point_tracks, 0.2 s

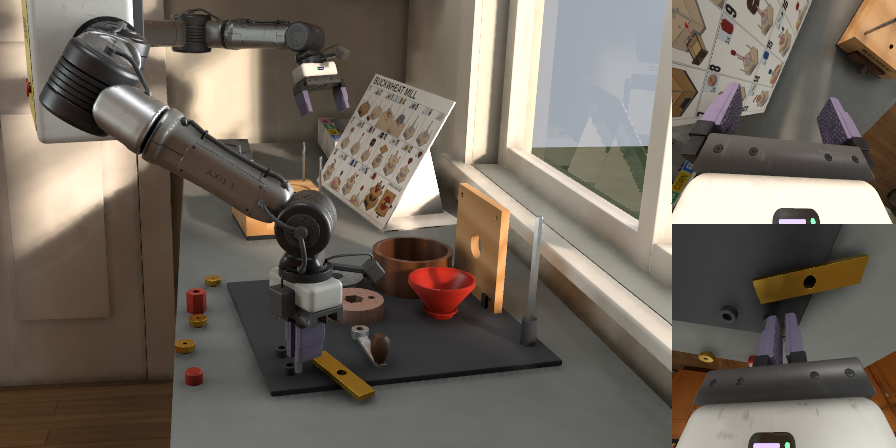R -42 164 1184, -2 96 29, 62 24 -75, 8. L -27 -272 2085, 26 96 -11, -81 16 -56, 94. Base. Camera 563, 2 -95 -30
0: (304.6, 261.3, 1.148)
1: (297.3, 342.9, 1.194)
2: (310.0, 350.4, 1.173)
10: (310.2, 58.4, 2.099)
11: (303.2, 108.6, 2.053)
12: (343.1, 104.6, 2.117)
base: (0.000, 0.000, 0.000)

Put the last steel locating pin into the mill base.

0: (304.3, 242.8, 1.164)
1: (298.8, 325.0, 1.207)
2: (307.8, 330.1, 1.192)
10: (310.2, 58.5, 2.098)
11: (303.1, 108.8, 2.053)
12: (343.1, 104.7, 2.117)
